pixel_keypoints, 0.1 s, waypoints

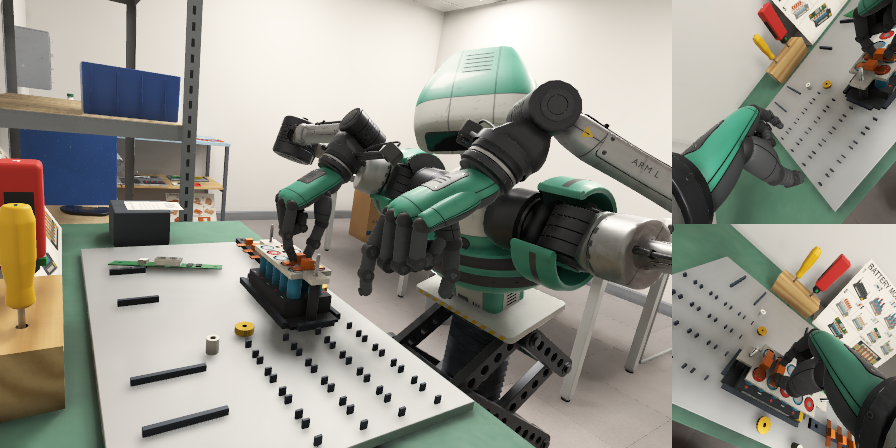R -56 45 670, -11 97 20, -82 2 -57, 3, tips 16 35 124, 15 61 125, 7 45 63, -10 42 56, -22 42 51. L 77 67 463, -13 97 23, 97 7 23, 53, tips 16 -1 125, 15 -93 125, 6 -43 74, -10 -41 66, -22 -39 59. Base. Camera 313, 13 -96 -24

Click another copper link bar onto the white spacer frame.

R470443504468554504457555508t500511496i502489496m500500500r500499501l500500500 L589426499601592500535587498t500499500i500500500m500500500r500500500l500500500 B500500500
